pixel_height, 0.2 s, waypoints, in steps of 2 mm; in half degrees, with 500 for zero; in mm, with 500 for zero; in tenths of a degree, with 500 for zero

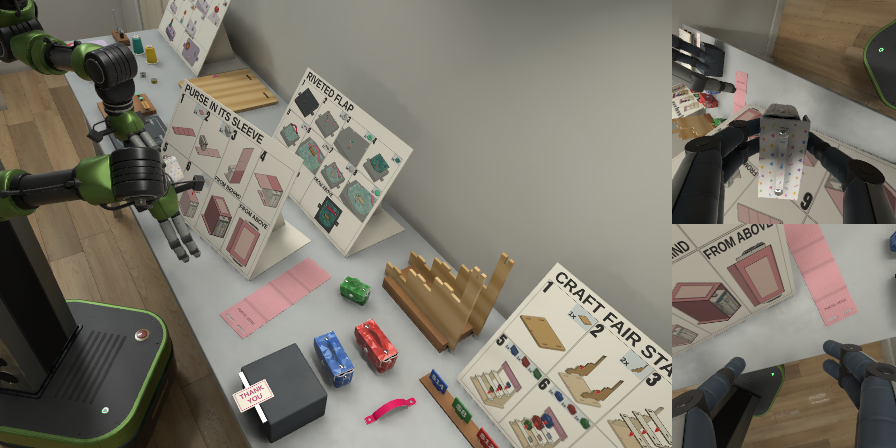R -238 717 695, 25 96 9, 41 -2 -91, 85, tips 0 -51 146, 12 50 147, -12 50 147. L -346 704 867, 45 78 -44, -60 62 50, 36, tips 0 26 145, 12 -27 147, -12 -27 147. Base. Camera 1725, 6 69 73, 100 -9 0

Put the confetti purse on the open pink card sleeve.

R183235504500500500501t500500500i500500500m500500500 L144180502490466519485t500483495i500515496m500515496 B500500500
